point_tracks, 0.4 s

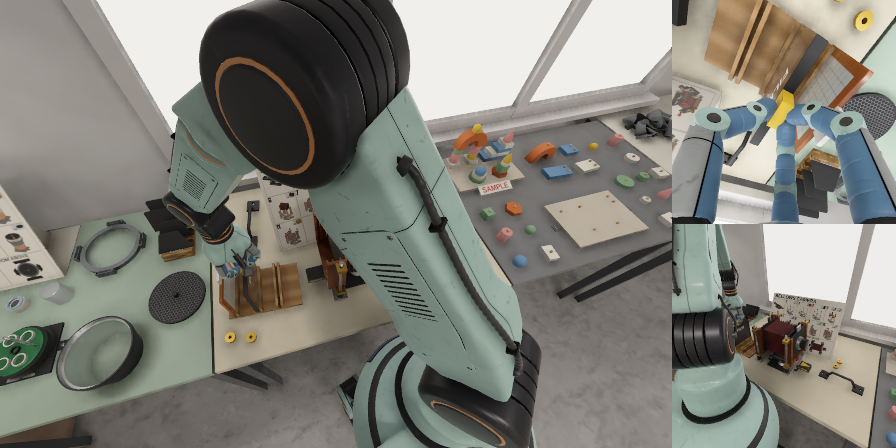R -228 99 662, -1 56 83, -98 17 -12, 7, tips 0 -16 147, 6 6 144, -7 6 143. Base. Camera 771, 0 -56 -83
0: (222.8, 239.0, 0.562)
1: (245.0, 263.6, 0.663)
2: (233.5, 265.7, 0.660)
3: (0.000, -0.016, 0.147)
4: (0.006, 0.006, 0.144)
5: (-0.007, 0.006, 0.143)
base: (0.000, 0.000, 0.000)

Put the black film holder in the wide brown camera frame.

0: (222.7, 220.6, 0.515)
1: (245.0, 250.4, 0.616)
2: (235.8, 252.0, 0.613)
3: (0.000, 0.000, 0.139)
4: (-0.005, -0.003, 0.136)
5: (0.004, -0.002, 0.136)
